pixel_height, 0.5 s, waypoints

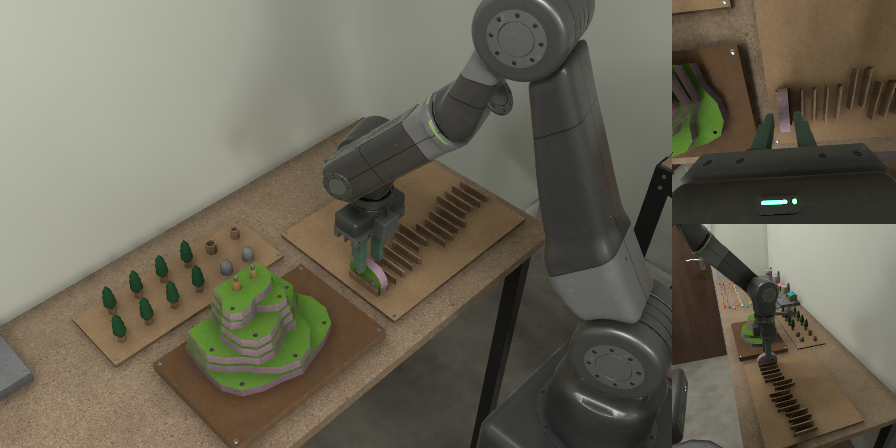R 47 911 893, 0 100 0, 72 0 69, 28. Base. Camera 972, 0 68 73, 100 1 0

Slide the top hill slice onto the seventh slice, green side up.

R368263047500500500496
